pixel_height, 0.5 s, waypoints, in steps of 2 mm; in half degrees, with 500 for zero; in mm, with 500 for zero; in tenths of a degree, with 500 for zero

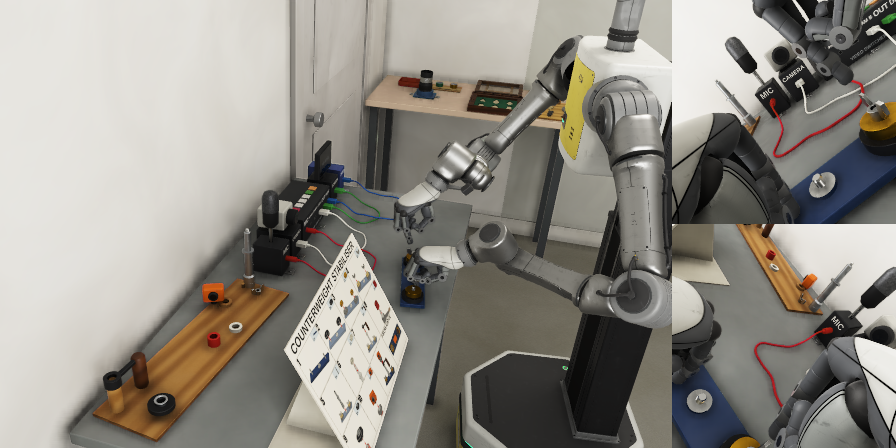R 217 797 1402, 0 100 0, -96 0 -29, 0, tips 23 48 87, 18 53 135, 6 47 81, -11 43 73. L 222 860 1287, -33 94 7, 92 33 -19, 0, tips 22 -47 87, 20 -48 130, 6 -47 80, -11 -43 71. Base. Camera 1703, 1 48 88, 100 -3 0

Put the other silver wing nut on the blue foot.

R409238453500500500500t500500500i500499500m500500500r500500498 L416268445499500499500t500501500i498493504m500500500r500500500 B500500500
